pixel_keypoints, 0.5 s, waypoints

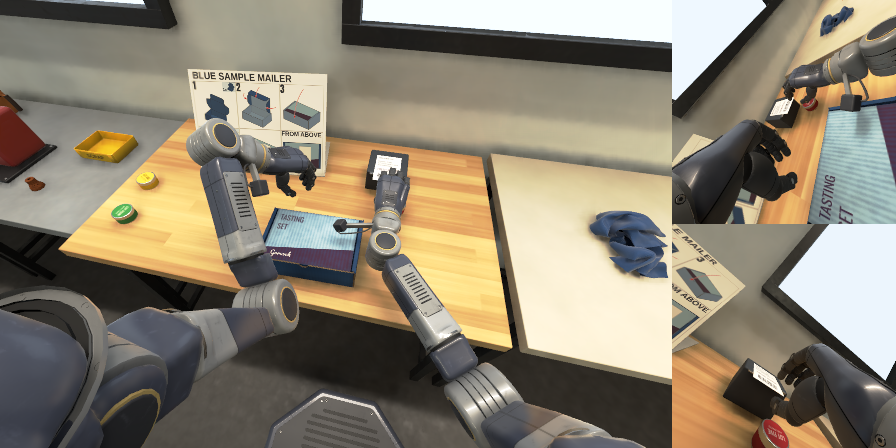R 134 -100 754, 17 -21 96, 14 -96 -23, 26, tips 15 26 124, 21 67 125, 4 68 125, -12 68 121, -28 70 109. L -88 -86 669, 9 47 88, -85 50 -19, 24, tips 15 -27 124, 21 -66 125, 4 -66 125, -13 -67 121, -27 -69 109. Base. Camera 1429, 0 -62 -79

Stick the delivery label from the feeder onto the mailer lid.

R549440564547446553549426556t500508499i500496500m500497500r500497500l500497500 L451395501454453500472438502t500500500i500500500m500500500r500500500l500500500 B500500500
